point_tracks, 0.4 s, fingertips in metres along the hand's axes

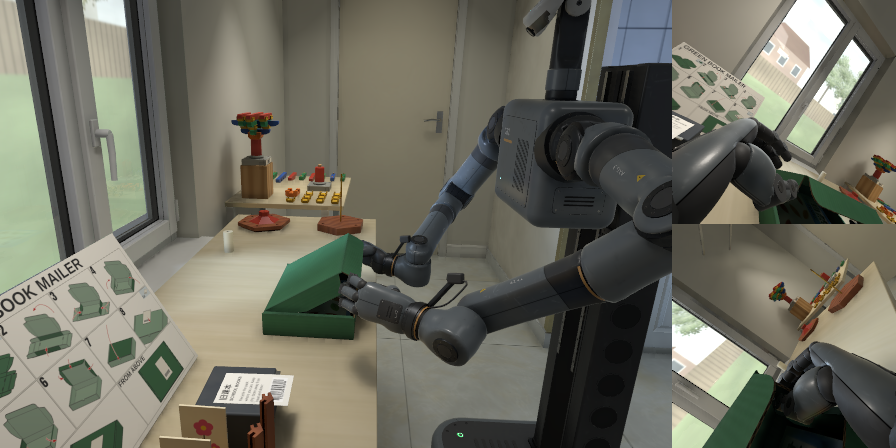R 7 73 1269, -98 -3 -20, -18 -29 94, 0, tips 16 39 123, 24 54 124, 6 55 124, -13 48 120. L 56 119 894, -22 -11 97, 94 23 24, 26, tips 17 -26 123, 25 -68 125, 6 -68 124, -14 -68 121. Base. Camera 1242, 1 -96 -29
0: (379.1, 249.9, 1.293)
1: (338.2, 250.5, 1.260)
2: (336.8, 248.0, 1.278)
3 thumb: (0.016, 0.039, 0.123)
4 index: (0.024, 0.054, 0.124)
5 middle: (0.006, 0.055, 0.124)
6 ring: (-0.013, 0.048, 0.120)
10: (383.2, 301.0, 0.778)
11: (374.4, 286.1, 0.899)
12: (352.6, 281.5, 0.889)
13 thumb: (0.017, -0.026, 0.123)
14 index: (0.025, -0.068, 0.125)
15 middle: (0.006, -0.068, 0.124)
16 ring: (-0.014, -0.068, 0.121)
base: (0.000, 0.000, 0.000)

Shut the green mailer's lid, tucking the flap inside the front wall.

0: (378.9, 250.0, 1.293)
1: (338.0, 250.7, 1.260)
2: (336.7, 248.2, 1.278)
3 thumb: (0.019, 0.052, 0.118)
4 index: (0.023, 0.045, 0.121)
5 middle: (0.006, 0.047, 0.121)
6 ring: (-0.013, 0.049, 0.120)
10: (365.5, 286.3, 0.778)
11: (373.2, 280.3, 0.897)
12: (352.1, 270.9, 0.898)
13 thumb: (0.016, -0.026, 0.123)
14 index: (0.026, -0.068, 0.125)
15 middle: (0.006, -0.069, 0.125)
